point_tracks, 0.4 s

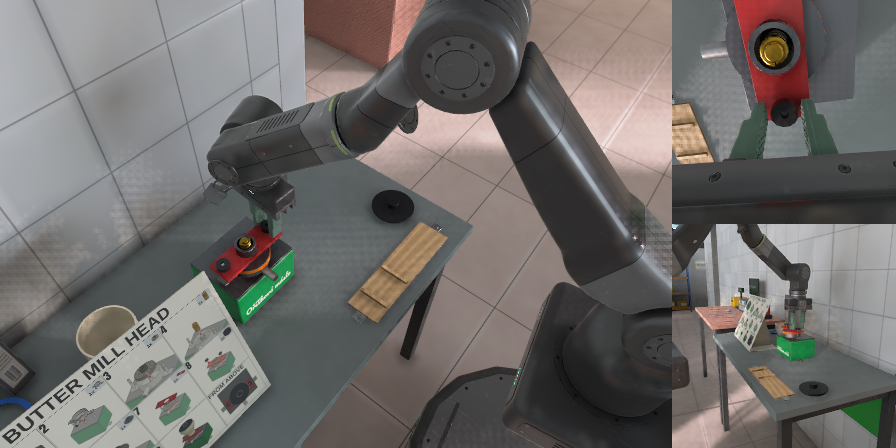R -125 0 918, -3 62 78, -75 -53 39, 30. Base. Camera 868, 3 -62 -78
0: (260.0, 176.5, 0.825)
1: (275.4, 230.3, 0.909)
2: (256.1, 215.6, 0.928)
base: (0.000, 0.000, 0.000)

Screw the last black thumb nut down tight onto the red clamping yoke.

0: (260.2, 176.5, 0.825)
1: (279.9, 221.7, 0.921)
2: (252.0, 223.9, 0.916)
